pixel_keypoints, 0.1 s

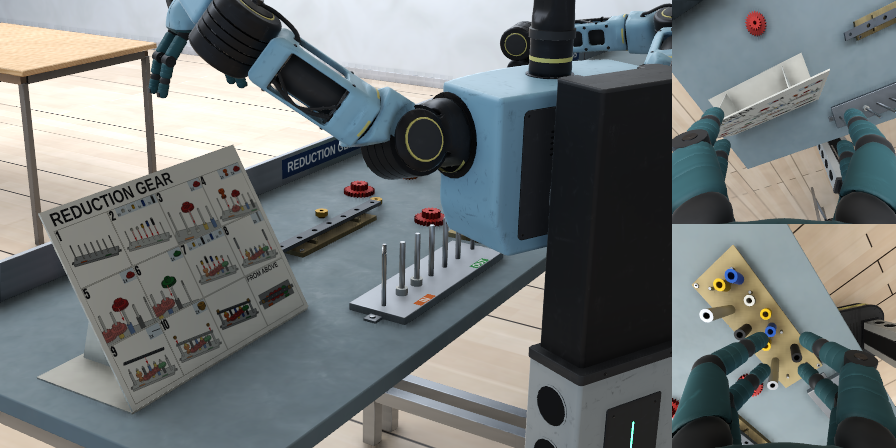R 378 -147 2113, 10 93 35, 33 30 -89, 29, tips 19 -23 131, 19 23 131, -19 22 131, -19 -22 131. L -215 -220 1647, 1 94 33, 86 -18 48, 112, tips 19 66 131, 19 -66 131, -19 -66 131, -19 66 131. Base. Camera 733, 0 -94 -34

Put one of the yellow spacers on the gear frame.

R690314518690394517700402520t500499500i500500500m500500500r500500500 L358172500 B500500500
